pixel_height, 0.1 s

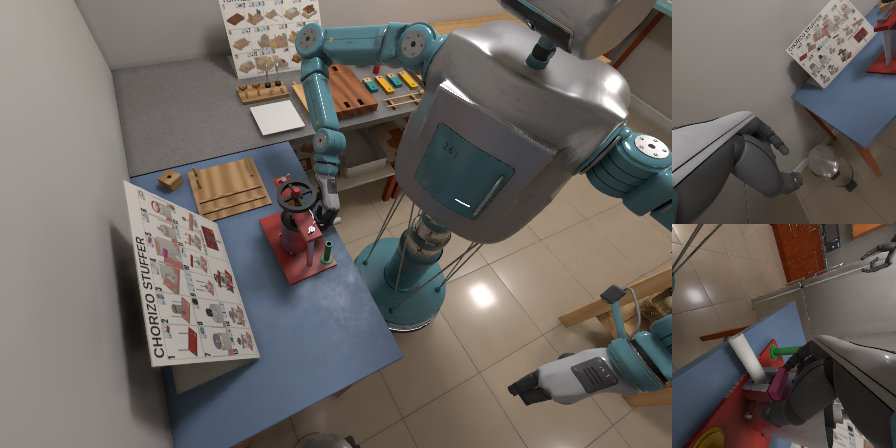R 17 762 520, -44 87 -24, 47 0 -88, 37, tips 15 12 124, 15 84 125, 6 44 74. L 367 537 65, 0 100 -1, 94 0 34, 19, tips 15 -23 124, 16 -70 125, 6 -44 74. Base. Camera 840, 8 83 55, 99 -10 0

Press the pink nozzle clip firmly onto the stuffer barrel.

R316221079500500500498t500500500i500495500m500500499 L526383302500500500499t500500500i500500500m499500500 B500500500
